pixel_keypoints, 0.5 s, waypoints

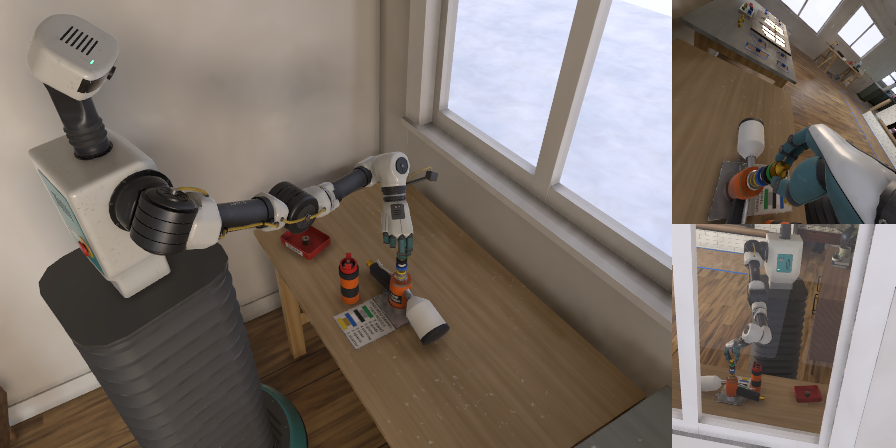R 177 66 1379, 5 75 66, 7 66 -75, 18, tips 15 30 124, 24 62 125, 6 63 125, -10 43 56, -22 42 51. Base. Camera 1213, -5 -75 -66

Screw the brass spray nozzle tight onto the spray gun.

R566485500558527503572545497t500491500i501510500m500510501r500497503l501498505 B500500500
